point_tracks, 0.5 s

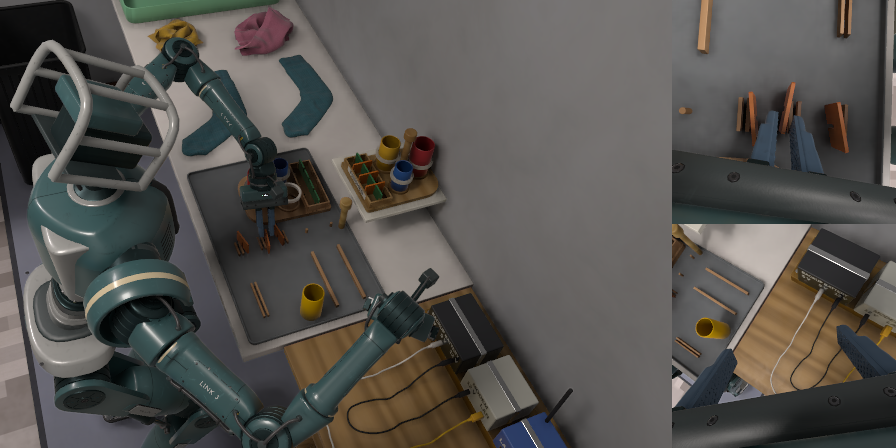R 124 184 1274, 9 18 98, 91 38 -16, 110. L -176 17 1670, 2 91 41, -96 13 -24, 15. Base. Camera 1369, 11 -62 -78
0: (399.9, 316.1, 1.156)
1: (368.5, 305.5, 1.284)
2: (431.3, 332.8, 1.264)
10: (262.2, 185.4, 1.621)
11: (258.4, 230.8, 1.666)
12: (272.0, 229.0, 1.675)
base: (0.000, 0.000, 0.000)

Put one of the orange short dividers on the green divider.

10: (262.4, 185.1, 1.620)
11: (260.0, 230.3, 1.667)
12: (270.4, 229.0, 1.673)
